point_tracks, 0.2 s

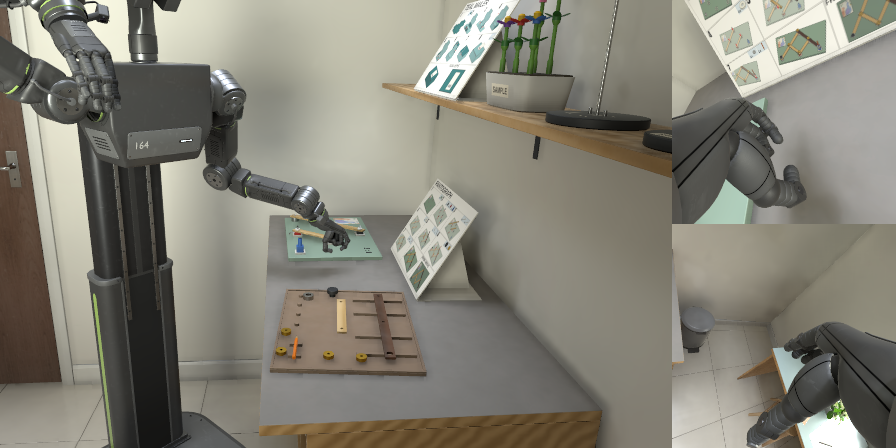R -360 -185 798, -3 95 30, 74 22 -63, 81, tips 13 -10 103, 18 89 104, 3 90 105, -11 90 102, -24 88 86. L 0 89 1660, 1 97 25, -84 14 -52, 16, tips 14 -19 90, 14 -60 91, 6 -37 62, -8 -34 55, -18 -33 50. Base. Camera 657, 3 -95 -30
0: (87.7, 15.0, 0.762)
1: (81.7, 97.8, 0.830)
2: (112.5, 103.0, 0.767)
3: (0.013, -0.010, 0.103)
4: (0.018, 0.089, 0.104)
5: (0.003, 0.090, 0.105)
6: (-0.011, 0.090, 0.102)
7: (-0.024, 0.088, 0.086)
10: (334.5, 214.1, 1.630)
11: (330.1, 252.4, 1.650)
12: (339.9, 250.4, 1.669)
13: (0.014, -0.019, 0.090)
14: (0.014, -0.060, 0.091)
15: (0.006, -0.037, 0.062)
16: (-0.008, -0.034, 0.055)
17: (-0.018, -0.033, 0.050)
base: (0.000, 0.000, 0.000)

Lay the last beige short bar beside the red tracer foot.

0: (87.8, 15.3, 0.762)
1: (81.7, 98.0, 0.830)
2: (112.5, 103.3, 0.766)
10: (336.5, 222.5, 1.550)
11: (330.7, 262.0, 1.574)
12: (341.8, 260.5, 1.587)
13: (0.014, -0.019, 0.091)
14: (0.015, -0.059, 0.091)
15: (0.006, -0.037, 0.063)
17: (-0.017, -0.032, 0.050)
